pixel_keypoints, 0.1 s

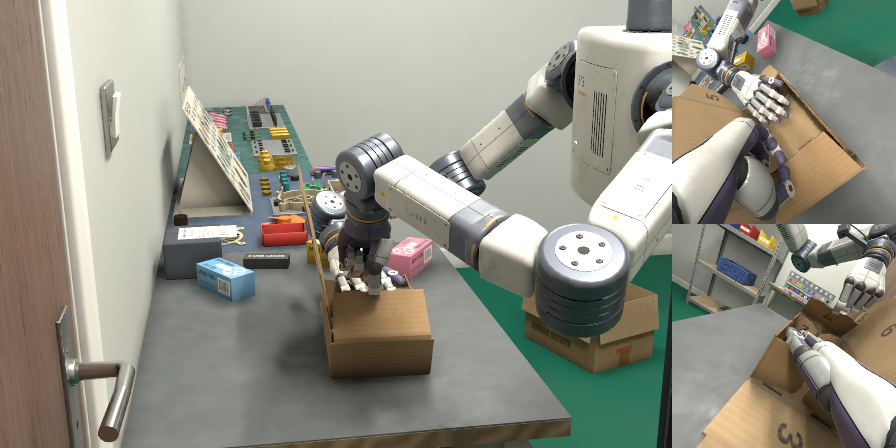R 74 155 1497, 29 95 -6, 18 -12 -98, 29, tips 52 105 74, 27 144 97, 4 153 102, -17 144 97, -40 122 85. L 55 107 1269, -3 99 11, -1 11 -99, 0, tips 17 -39 105, 19 -55 107, 6 -45 62, -10 -43 55, -22 -42 50. Base. Camera 582, -2 -96 -28

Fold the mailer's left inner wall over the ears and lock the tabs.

R521544502540643505546644502t499499503i500500500m500499500l500499502 L541489494538614496538610496t501493496i501507495m500500500r500500500l501501500 B500500500
